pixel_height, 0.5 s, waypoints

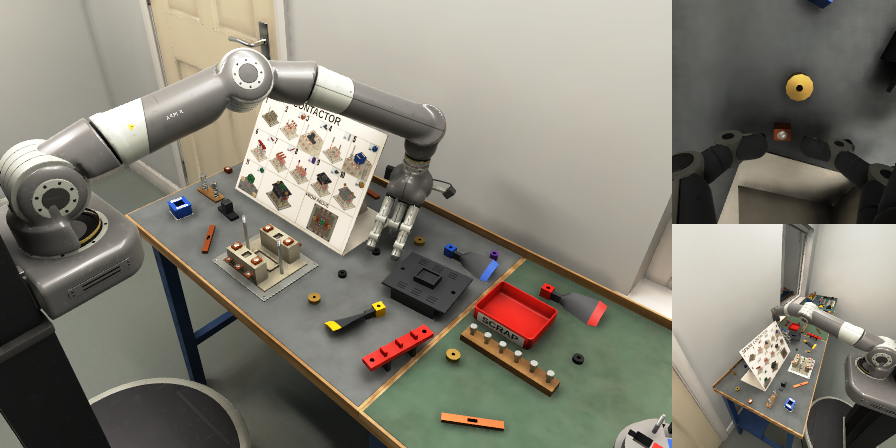R 146 802 1052, -13 99 2, -43 -4 -90, 32, tips 0 -29 158, 30 125 157, 0 26 160, -30 125 157. Base. Camera 831, -1 60 80, 100 1 0

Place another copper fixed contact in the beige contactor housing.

R399230015500501500486t500506500i500499501m500491500r500500500 B500500500
